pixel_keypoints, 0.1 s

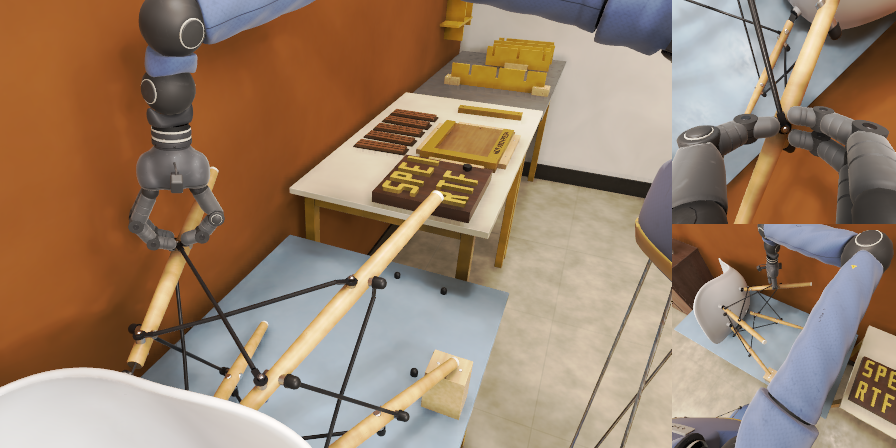R -269 34 901, -8 89 44, -96 5 -27, 8, tips 0 -16 158, 15 13 159, -15 16 161. Base. Camera 889, 0 -86 -51

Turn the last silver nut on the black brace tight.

R339428506353524508335530497t500500500i500502501m500499499 B500500500
